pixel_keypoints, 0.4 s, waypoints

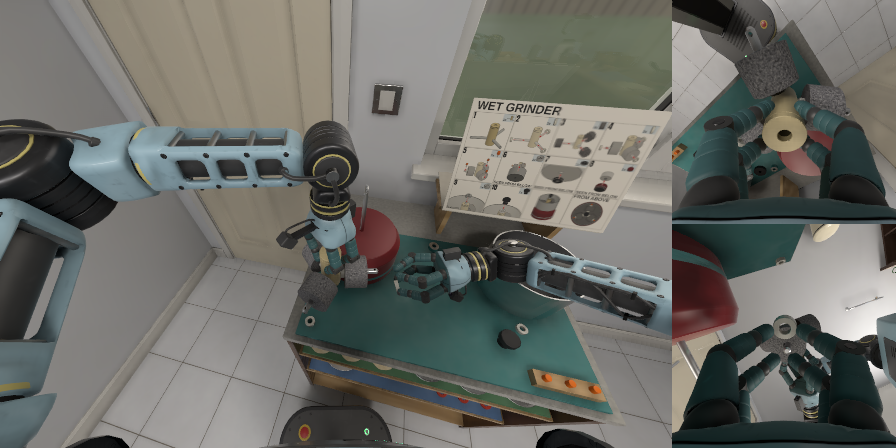R 143 119 492, -96 21 18, -6 48 -88, 22, tips 19 -18 131, 19 20 132, -19 12 130, -19 -12 130. L -10 67 441, -1 68 73, -60 -59 54, 18, tips 19 18 130, 19 -17 130, -19 -16 130, -19 16 130. Base. Camera 1442, 0 -68 -73

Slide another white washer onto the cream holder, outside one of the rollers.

R630562521573555460578564481t500502499i500496499m500499500r500500500 L508484495503542487511555506t498474487i508539473m508537475r508463475 B500500500
